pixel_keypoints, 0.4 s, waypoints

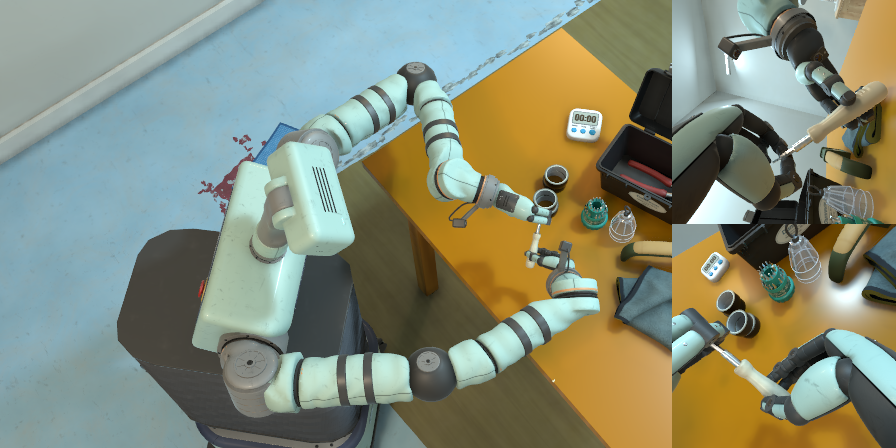R 386 59 1771, -60 -34 72, 76 3 64, 11, tips 12 24 104, 20 46 106, 5 48 105. L 407 -12 1761, 82 20 53, -48 -25 84, 0, tips 15 -34 90, 17 -41 91, 5 -37 55. Camera 2479, -14 -47 -87

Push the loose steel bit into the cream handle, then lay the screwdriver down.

R746579500694544502700544498t503515495i499493498m499493497 L664470500704487501713492498t500507501i498489501m500500508
